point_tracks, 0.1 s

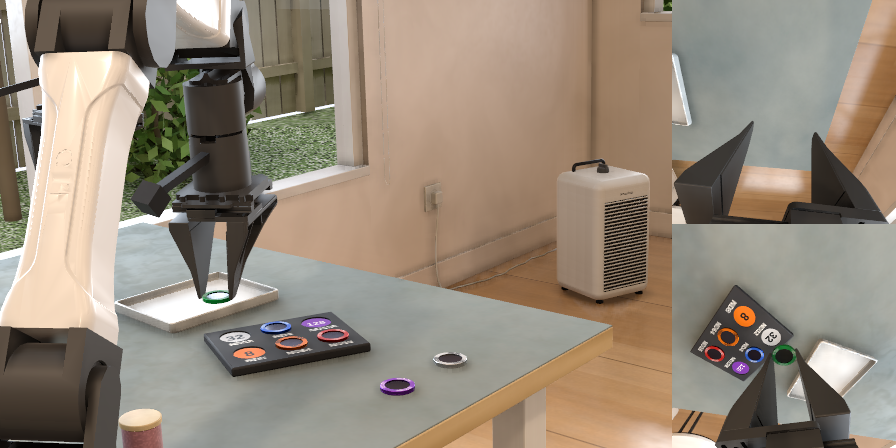R -116 61 1059, 6 95 30, -97 -1 25, 29. L -339 -52 1326, 7 96 25, -66 -15 74, 75. Camera 375, -5 -97 -25
0: (202.7, 165.8, 1.023)
1: (239.1, 286.0, 1.053)
2: (191.6, 284.6, 1.065)
10: (42.8, 81.8, 1.295)
11: (38.5, 175.7, 1.361)
12: (75.2, 184.9, 1.291)

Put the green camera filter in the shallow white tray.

0: (186.3, 160.4, 1.058)
1: (220.9, 275.9, 1.091)
2: (176.7, 276.0, 1.099)
